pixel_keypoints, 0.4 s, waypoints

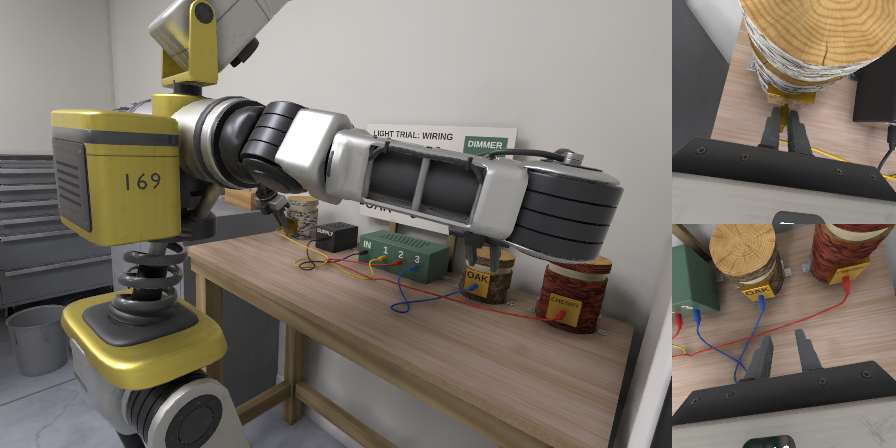R 295 75 737, 27 77 57, 76 20 -62, 32. L -182 1 1278, 31 75 59, 74 20 -64, 12. Base. Camera 352, 7 -97 -22

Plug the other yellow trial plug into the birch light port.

R643485501633550501659561501 L435459505451499509447498504 B500500500
